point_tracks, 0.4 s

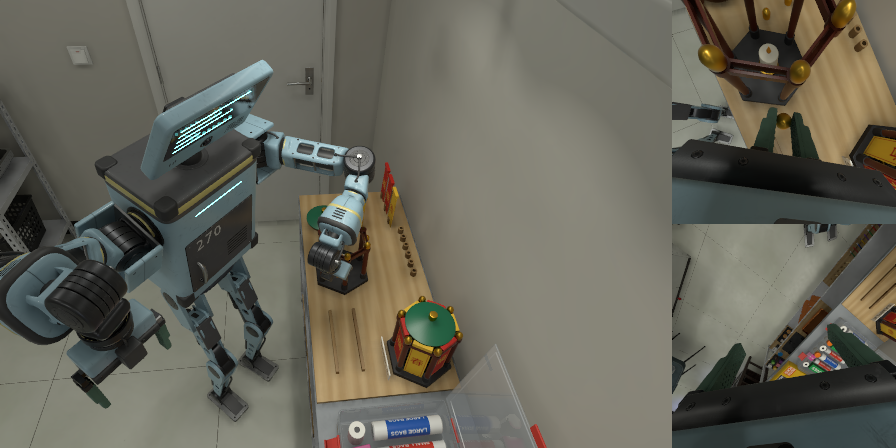R -327 236 698, -5 69 72, 55 -58 60, 110. L 8 154 1378, 20 30 93, 88 36 -31, 20. Base. Camera 1273, 4 -70 -72
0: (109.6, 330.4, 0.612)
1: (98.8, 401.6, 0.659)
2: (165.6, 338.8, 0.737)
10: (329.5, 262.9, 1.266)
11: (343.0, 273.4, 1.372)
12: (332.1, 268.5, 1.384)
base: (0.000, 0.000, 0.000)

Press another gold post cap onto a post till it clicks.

0: (109.8, 330.7, 0.613)
1: (98.8, 401.8, 0.660)
2: (165.6, 339.0, 0.738)
10: (328.6, 235.0, 1.245)
11: (335.5, 244.3, 1.359)
12: (329.4, 243.0, 1.362)
